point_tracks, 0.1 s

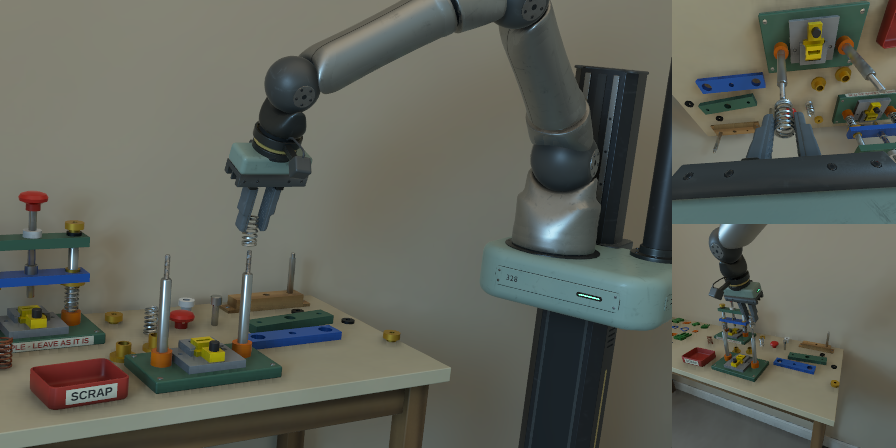R -122 -5 1422, -29 83 48, -84 3 -55, 23. Base. Camera 1304, 9 -98 -19
0: (272.6, 148.9, 1.365)
1: (264.2, 219.4, 1.434)
2: (238.6, 220.1, 1.410)
base: (0.000, 0.000, 0.000)

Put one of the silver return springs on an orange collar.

0: (272.1, 155.2, 1.366)
1: (260.9, 225.4, 1.433)
2: (241.1, 226.1, 1.415)
